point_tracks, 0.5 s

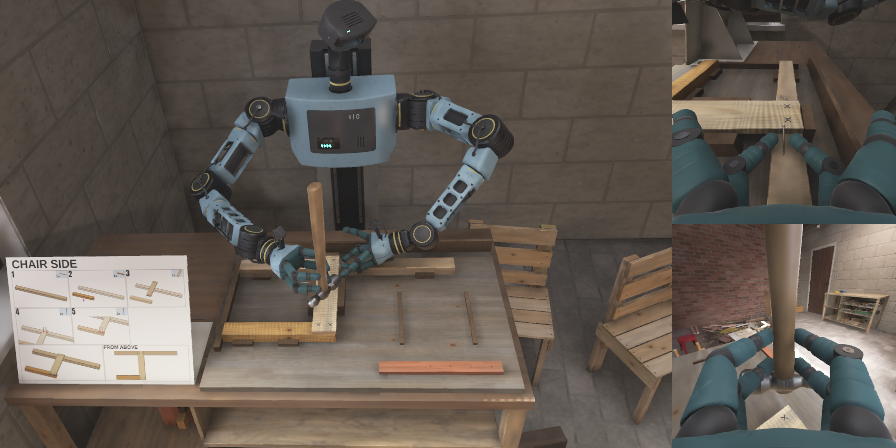R -34 120 1284, 78 35 -52, -62 50 -60, 16, tips 19 -16 130, 19 16 131, -19 17 130, -19 -17 130. L 21 88 1530, -93 26 26, 5 -62 79, 112, tips 19 91 116, 19 -91 117, -19 -14 132, -19 13 131. Base. Camera 1083, -6 -79 -61
0: (280.7, 256.4, 1.346)
1: (324.9, 272.3, 1.295)
2: (314.6, 281.4, 1.273)
3: (0.019, -0.016, 0.130)
4: (0.019, 0.016, 0.131)
5: (-0.019, 0.017, 0.130)
6: (-0.019, -0.017, 0.130)
10: (386.0, 244.7, 1.498)
11: (343.9, 240.1, 1.581)
12: (342.1, 272.9, 1.478)
13: (0.019, 0.091, 0.116)
14: (0.019, -0.091, 0.117)
15: (-0.019, -0.014, 0.132)
16: (-0.019, 0.013, 0.131)
base: (0.000, 0.000, 0.000)

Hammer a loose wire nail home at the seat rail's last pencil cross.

0: (280.6, 256.1, 1.346)
1: (322.8, 273.8, 1.290)
2: (316.7, 279.1, 1.277)
3: (0.019, 0.009, 0.117)
4: (0.018, -0.021, 0.108)
5: (-0.020, -0.019, 0.108)
6: (-0.020, 0.020, 0.106)
10: (385.0, 245.0, 1.499)
11: (343.0, 240.4, 1.582)
12: (341.1, 273.1, 1.478)
14: (0.019, -0.090, 0.116)
15: (-0.019, -0.014, 0.131)
16: (-0.019, 0.014, 0.131)
